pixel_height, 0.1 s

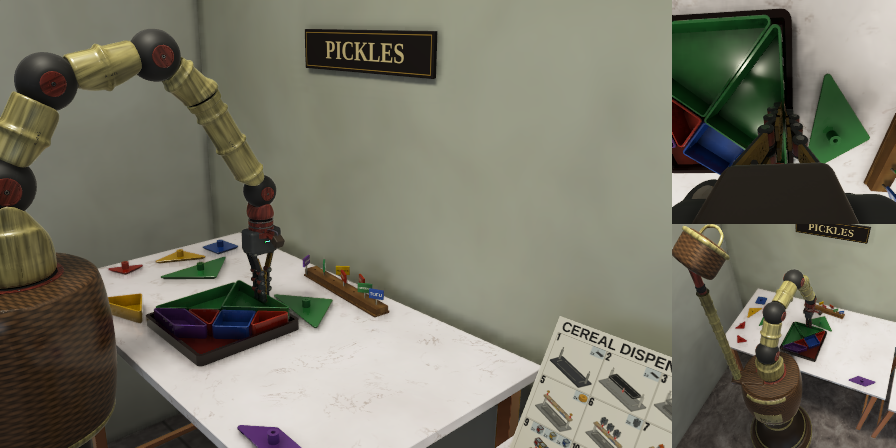R -201 700 1574, -2 100 -1, 77 2 64, 3. Base. Camera 757, 0 31 95, 100 1 0

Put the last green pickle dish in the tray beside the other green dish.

R262294052500500500497 B500500500
